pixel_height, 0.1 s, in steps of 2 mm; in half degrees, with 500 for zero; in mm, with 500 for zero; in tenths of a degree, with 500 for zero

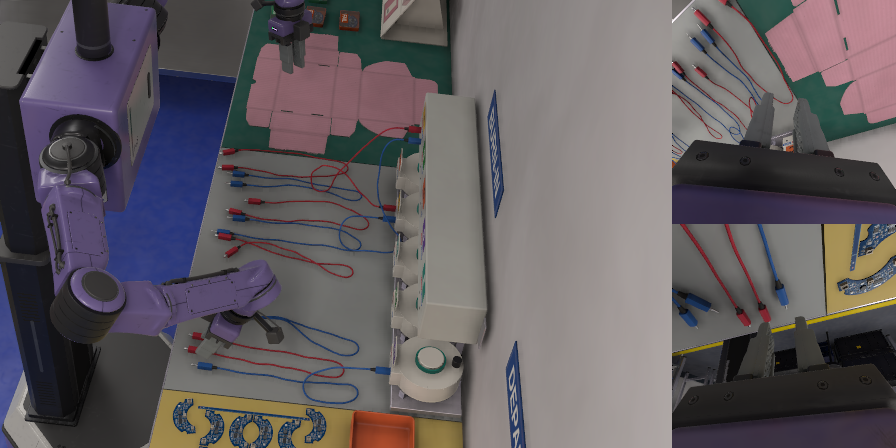R -109 1454 1145, -40 91 8, -19 0 -98, 27. L 21 1297 1844, 13 99 -12, 69 0 72, 26. Base. Camera 2329, 6 70 71, 100 -9 0

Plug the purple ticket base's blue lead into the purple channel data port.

R205346432500491499500 L292063516 B500500500
